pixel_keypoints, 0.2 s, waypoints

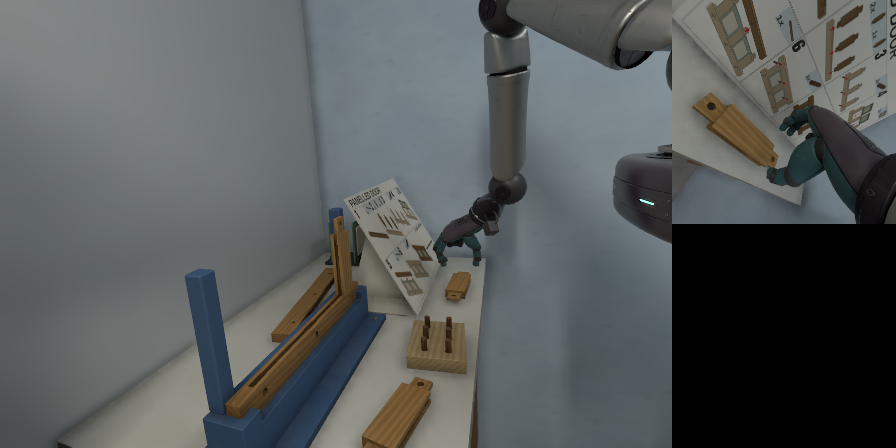R 320 96 939, 26 81 52, -89 -1 46, 63, tips 15 7 124, 24 85 126, 6 85 126, -10 41 65, -21 39 59. Base. Camera 377, -9 -97 -21

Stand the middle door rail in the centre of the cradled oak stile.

R619508502640565500604562504t500500500i500500499m500500499r500500500l500500499
